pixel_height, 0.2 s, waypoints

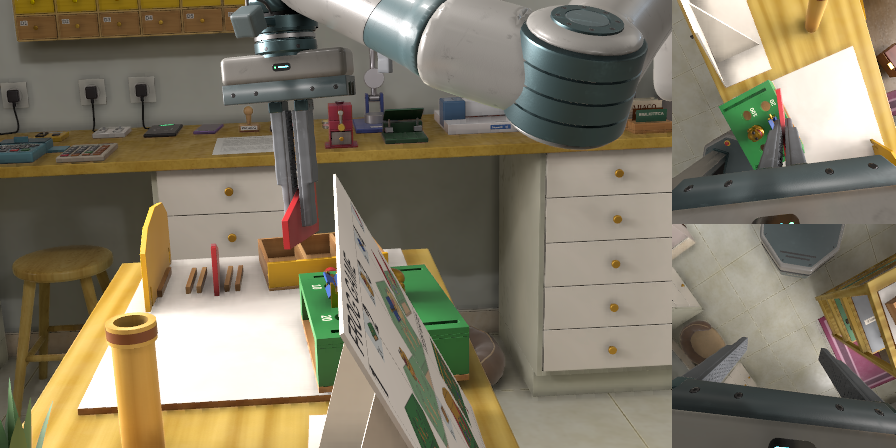R 118 157 1680, 0 100 0, -58 0 -82, 128. L -47 241 950, 4 99 -13, -98 7 19, 5. Base. Camera 406, -1 26 97, 100 4 0

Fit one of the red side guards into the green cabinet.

R405061249500500500500 L334219164500556491495 B500500500
